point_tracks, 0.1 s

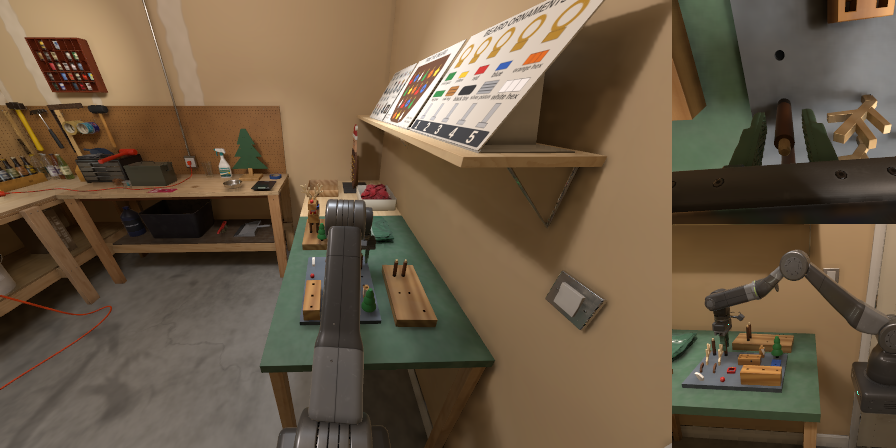R 115 166 1023, 0 88 47, -100 1 -2, 34. Base. Camera 693, 0 -88 -47
0: (361.6, 236.9, 0.966)
1: (366.0, 259.2, 1.024)
2: (354.3, 259.4, 1.022)
base: (0.000, 0.000, 0.000)

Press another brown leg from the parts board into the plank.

0: (361.5, 236.9, 0.966)
1: (362.2, 259.3, 1.023)
2: (357.8, 259.3, 1.023)
